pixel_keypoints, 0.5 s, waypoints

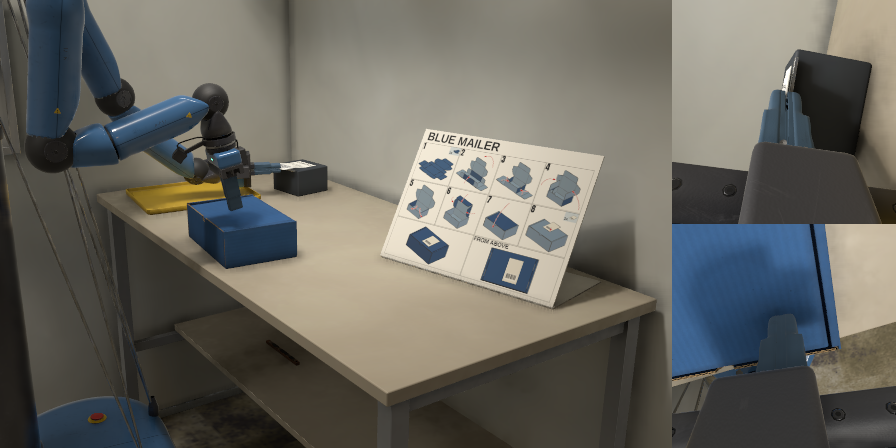R -216 -44 1672, 18 92 36, 42 26 -87, 0. L -169 -159 2209, 99 -6 16, 1 96 30, 0. Base. Camera 574, 0 -96 -29

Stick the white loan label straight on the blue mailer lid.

R386389500 L378390476422391476422385477 B500500500
